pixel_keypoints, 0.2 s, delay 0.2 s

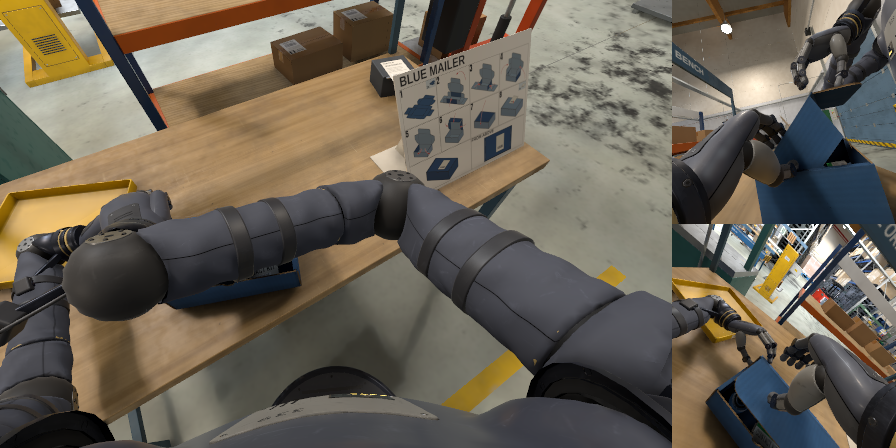R -276 26 441, -15 32 93, -53 -82 20, 53, tips 15 13 124, 21 81 125, 4 81 125, -12 82 121, -27 84 110. L -344 25 574, 90 22 37, -39 78 49, 40, tips 17 -24 123, 21 -81 125, 4 -77 125, -12 -73 122, -28 -74 109. Base. Head -5 57. Camera 1428, 0 -54 -84

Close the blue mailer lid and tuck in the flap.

R299530586341575581318513558t500500500i500500500m500500500r500500500 L254499509325537509328500505t498508501i500505501m500500500r500500500l500500500 B500500500
